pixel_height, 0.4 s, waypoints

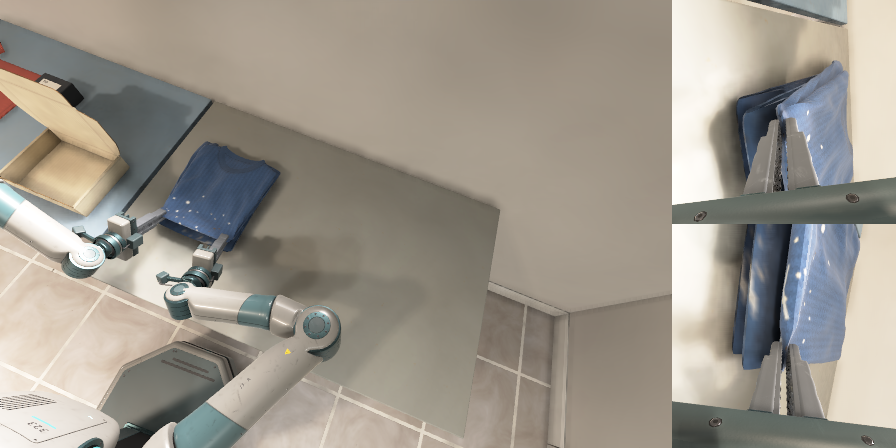R -261 911 348, 11 55 83, 19 -83 52, 7. L -466 911 425, 29 56 78, 20 -83 52, 7. Base. Camera 983, 9 90 42, 99 -10 0

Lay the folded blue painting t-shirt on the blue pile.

R221244060500500500493 L159219059500500500499 B500500500
